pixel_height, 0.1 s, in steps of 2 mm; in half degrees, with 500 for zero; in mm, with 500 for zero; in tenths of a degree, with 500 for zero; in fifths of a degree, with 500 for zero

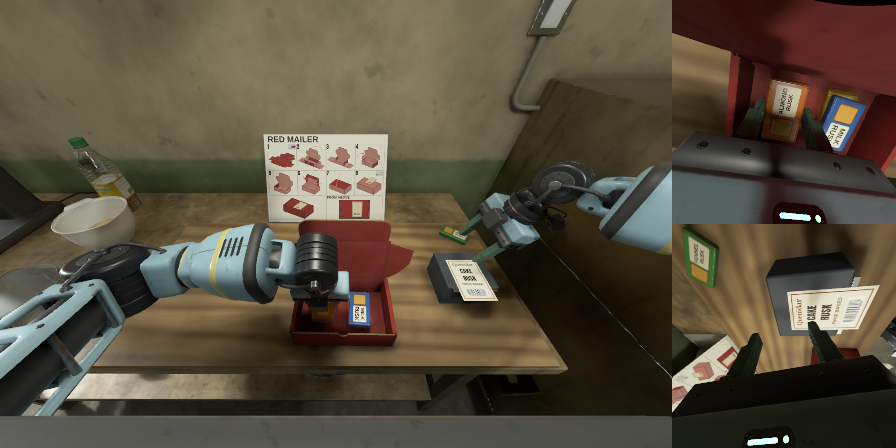R 330 401 371, -31 94 16, 8 20 -98, 65. L -31 488 269, 0 98 20, 100 0 -1, 49. Base. Head 0 42. Camera 1427, 0 67 74, 100 0 0

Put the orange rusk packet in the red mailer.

R473229511495532512504 L323305460500500500495 B500500500
